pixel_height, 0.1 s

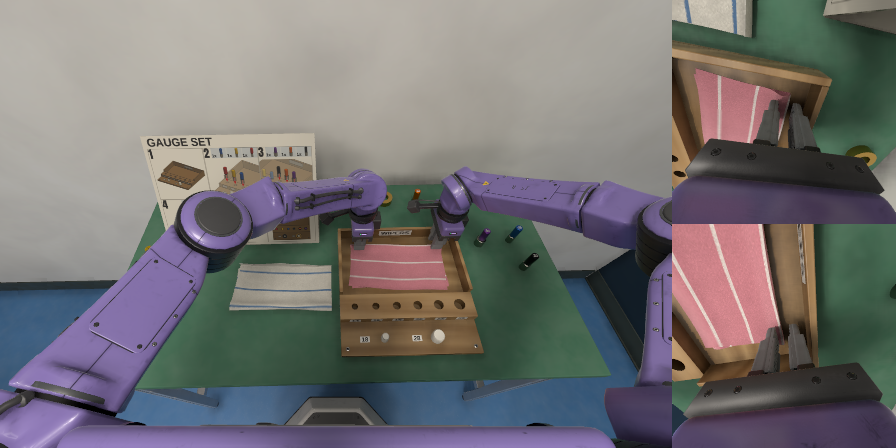R 271 671 431, 0 100 0, -2 0 100, 18. L 62 671 428, 0 100 0, -2 0 100, 18. Base. Head 0 54. Camera 711, 0 81 59, 100 0 0

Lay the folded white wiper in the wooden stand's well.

R437234073500500500500 L357235076500500500500 B500500500
